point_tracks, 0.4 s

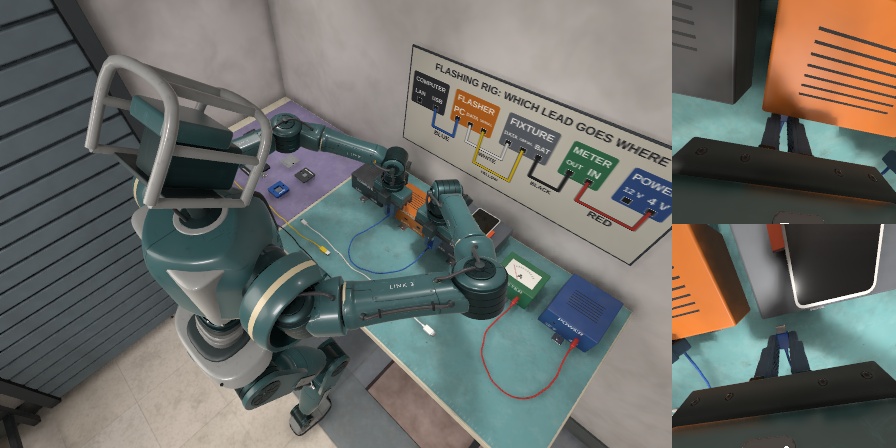R 269 54 1004, 5 61 79, 68 56 -48, 15. L 168 -36 1109, 5 62 78, 68 55 -48, 11. Base. Camera 904, -6 -61 -79
0: (438.5, 215.5, 0.910)
1: (425.9, 238.8, 1.013)
2: (435.9, 246.0, 0.996)
10: (392.0, 184.0, 1.015)
11: (393.0, 214.0, 1.102)
12: (385.5, 208.7, 1.117)
base: (0.000, 0.000, 0.000)

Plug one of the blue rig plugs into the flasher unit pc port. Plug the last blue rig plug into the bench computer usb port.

0: (438.7, 215.4, 0.911)
1: (428.2, 240.3, 1.010)
2: (433.9, 244.5, 1.000)
10: (393.8, 182.0, 1.019)
11: (393.8, 210.9, 1.109)
12: (388.9, 207.5, 1.118)
